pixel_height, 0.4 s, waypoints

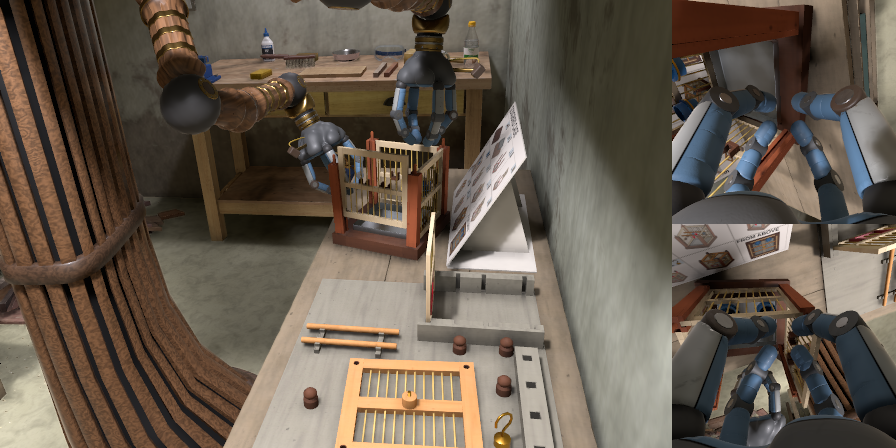R 163 398 1219, -10 98 -20, -95 -15 -29, 31, tips 0 -25 179, 25 0 179, 0 26 178, -26 0 179. L -12 566 1362, 44 86 -26, -88 36 -30, 31, tips 0 26 179, 25 0 179, 0 -25 179, -25 0 178. Camera 673, -3 44 90, 100 7 0

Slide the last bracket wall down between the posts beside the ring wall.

R422161218500500501501i500500501m500500500r500500499 L340140235506500510501t500500500i500500500m500500500r500500500
